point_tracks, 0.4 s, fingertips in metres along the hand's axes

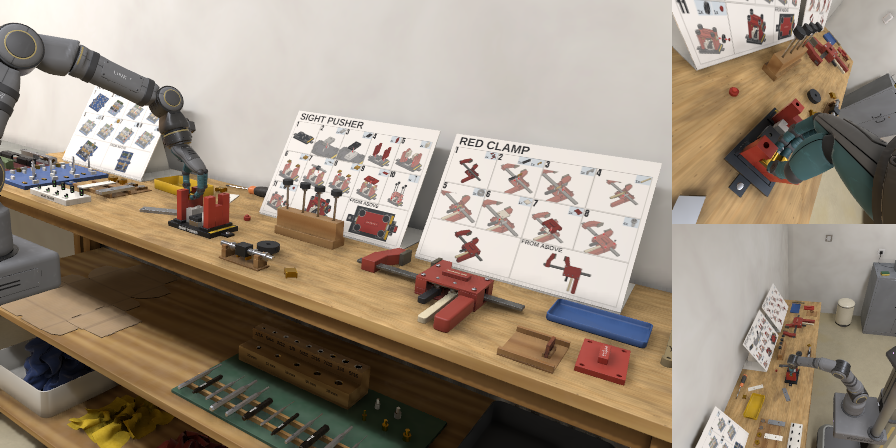R -344 -74 1369, -23 88 42, 80 42 -44, 12, tips 13 26 104, 20 51 105, 5 51 105. Base. Camera 422, 7 -96 -28
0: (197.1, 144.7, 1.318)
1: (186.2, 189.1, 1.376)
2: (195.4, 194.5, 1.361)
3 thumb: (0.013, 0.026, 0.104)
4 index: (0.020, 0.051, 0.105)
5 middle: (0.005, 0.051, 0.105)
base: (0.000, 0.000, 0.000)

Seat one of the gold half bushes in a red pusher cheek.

0: (197.2, 145.3, 1.318)
1: (185.9, 189.5, 1.377)
2: (195.9, 195.2, 1.361)
3 thumb: (0.013, 0.025, 0.104)
4 index: (0.020, 0.053, 0.105)
5 middle: (0.005, 0.052, 0.105)
